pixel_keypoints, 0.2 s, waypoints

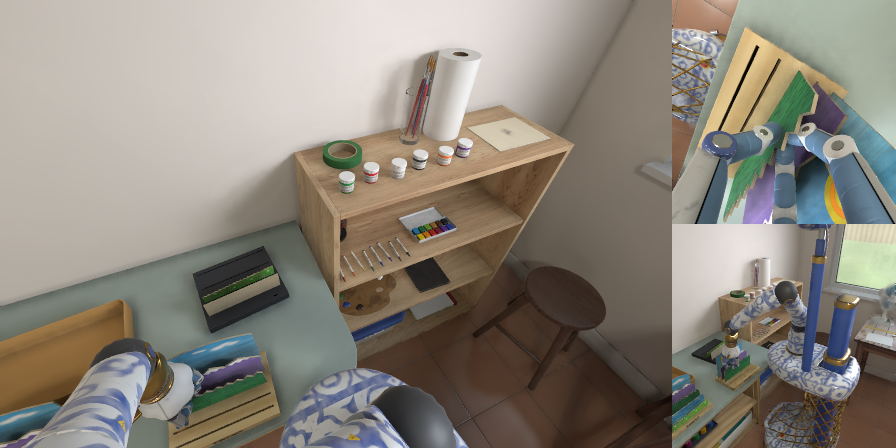R -294 346 616, -4 62 79, -38 -74 56, 1, tips 0 -10 146, 5 5 147, -6 5 146. Base. Camera 775, 0 -71 -71

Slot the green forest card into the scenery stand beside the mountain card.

R327742501352776493350745509t500490499i511505499m491504499 B500500500
